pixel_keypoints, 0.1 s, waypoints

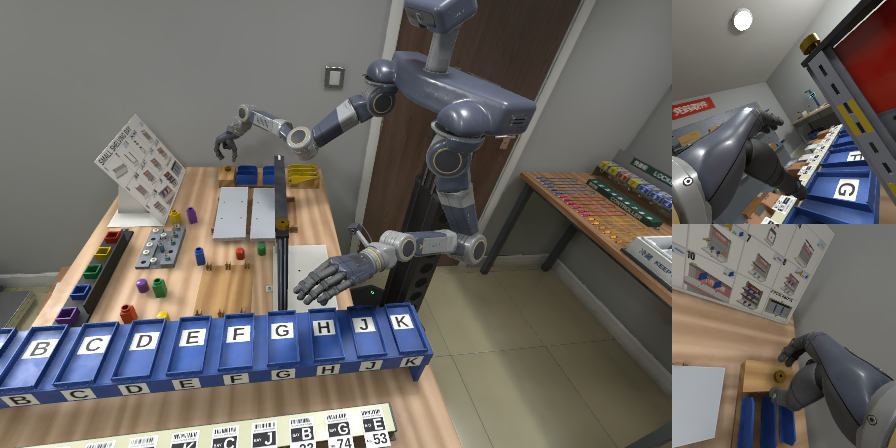R -469 -286 1404, -8 79 60, -95 -24 18, 42, tips 15 18 124, 23 76 125, 6 76 125, -10 40 66, -21 39 59. L -47 151 681, -68 73 -2, 37 37 85, 96, tips 15 12 123, 21 -106 124, 4 -106 125, -13 -107 122, -28 -104 102. Base. Camera 1610, 10 -79 -61

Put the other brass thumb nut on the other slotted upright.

R388363533398405530384399533t500500500i500499500m500499500r500500499l500500500 L515544500488613500464598500 B500500500
